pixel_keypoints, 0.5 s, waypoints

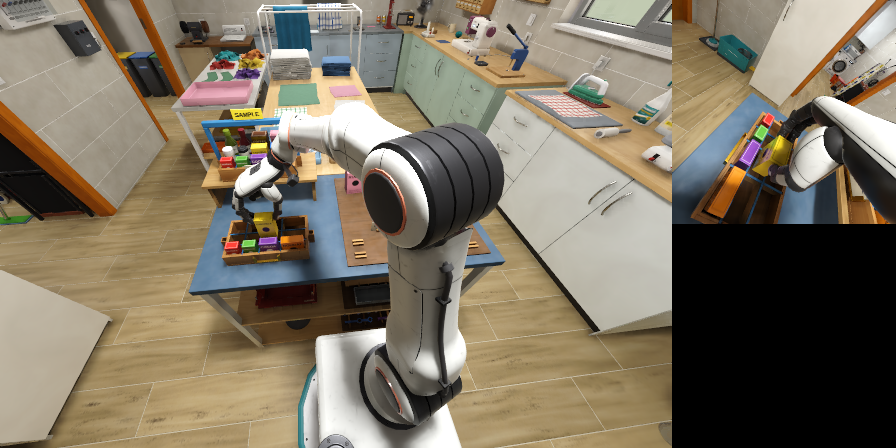R -229 -26 709, -2 65 76, -99 8 -9, 52, tips 22 31 177, 34 104 178, 9 104 177, -14 61 79, -31 60 72. Base. Camera 686, 0 -65 -76

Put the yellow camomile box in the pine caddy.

R419447516438488514420491515t502519496i499490498m500490497r500500500l501500500 B500500500
